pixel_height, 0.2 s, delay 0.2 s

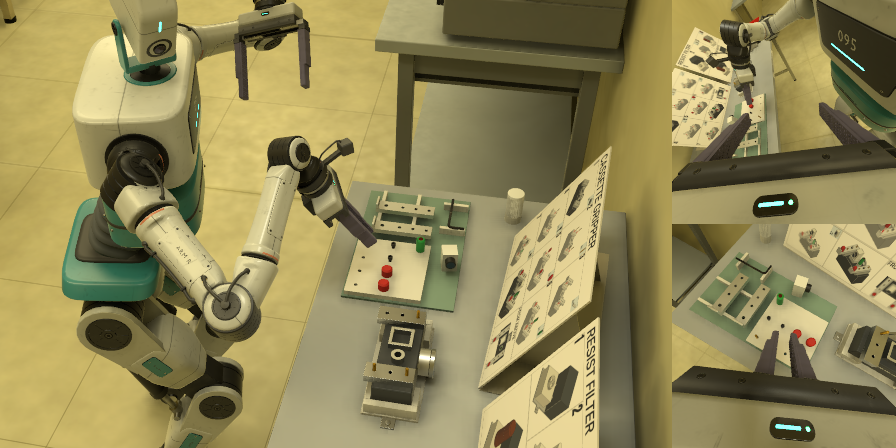R 41 1178 1341, 54 83 10, 19 0 -98, 20. L -144 1008 1607, 5 63 -77, -93 32 20, 128. Base. Camera 1269, -1 65 76, 100 2 0

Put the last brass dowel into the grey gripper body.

R360225066501493500500 L273087261 B500500500
